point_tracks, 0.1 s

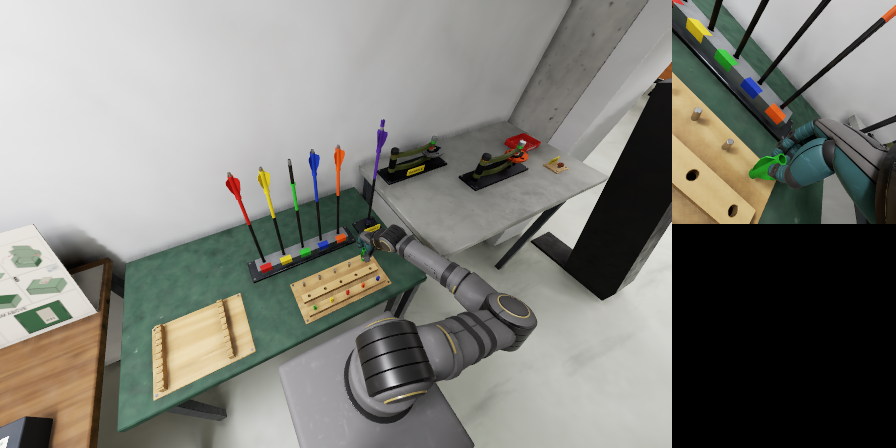R 104 95 921, 0 65 76, -44 -68 58, 6, tips 13 30 104, 20 49 105, 6 47 105. Base. Camera 824, 0 -65 -76
0: (366.9, 228.3, 0.830)
1: (365.5, 252.0, 0.913)
2: (361.9, 246.6, 0.928)
3: (0.013, 0.030, 0.104)
4: (0.020, 0.049, 0.105)
5: (0.006, 0.047, 0.105)
base: (0.000, 0.000, 0.000)

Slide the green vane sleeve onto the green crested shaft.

0: (367.6, 221.7, 0.805)
1: (365.7, 246.0, 0.890)
2: (362.8, 241.9, 0.902)
3: (0.014, 0.043, 0.099)
4: (0.018, 0.042, 0.103)
5: (0.005, 0.040, 0.102)
